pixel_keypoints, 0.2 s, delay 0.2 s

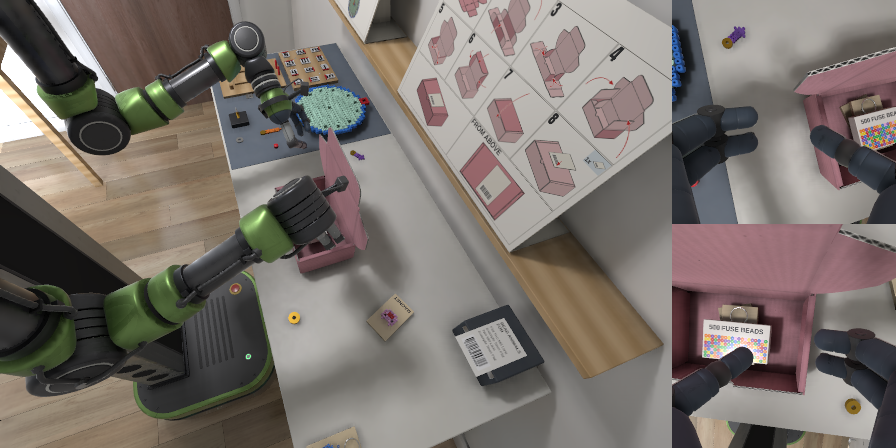R -23 2 683, 27 33 90, 50 75 -43, 48, tips 0 -33 134, 12 31 132, -12 32 135. L -76 -210 809, 49 51 71, 3 80 -60, 39, tips 0 29 130, 12 -28 131, -12 -27 131. Base. Camera 723, 3 -53 -85

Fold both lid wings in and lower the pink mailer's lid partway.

R486506442499508450518538458t500506496i500497498m500495496 L446315494475381494478361486t500500500i500500499m500499500 B500500500
